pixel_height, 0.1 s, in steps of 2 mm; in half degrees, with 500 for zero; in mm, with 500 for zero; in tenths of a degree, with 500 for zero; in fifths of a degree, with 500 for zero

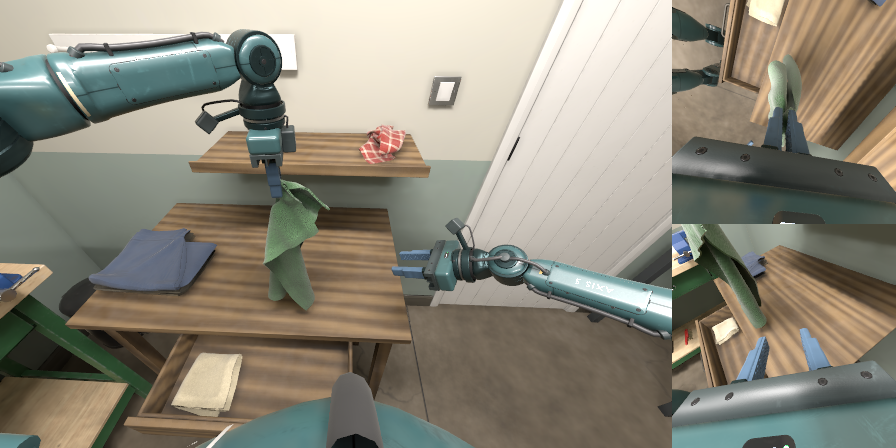R 155 448 389, -76 48 44, 51 1 86, 44. L -113 254 406, 0 100 0, -12 0 99, 7. Base. Head 3 40. Camera 1435, 0 64 76, 100 0 0

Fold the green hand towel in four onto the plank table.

R401262494 L276188591500500500498
